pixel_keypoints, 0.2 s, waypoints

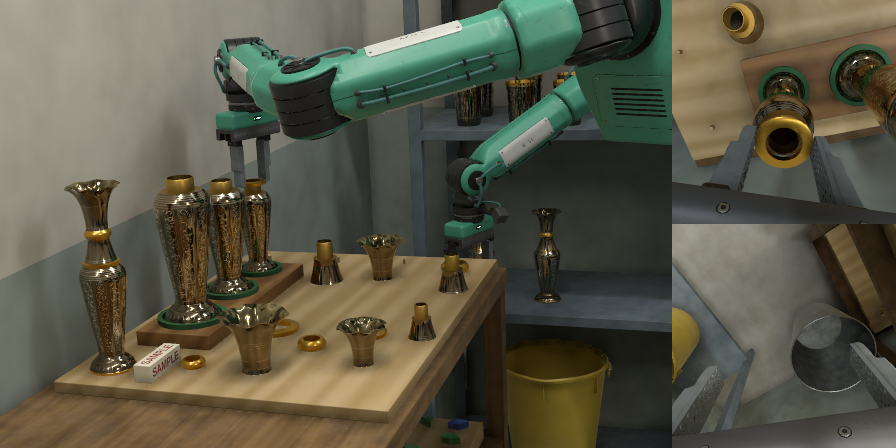R 279 107 2208, 6 97 24, -67 21 -71, 110. L -148 -82 1879, 5 97 24, -67 21 -71, 47. Base. Camera 1394, -6 -97 -24

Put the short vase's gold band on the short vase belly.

R631492500 L412333501405438503428430499 B500500500
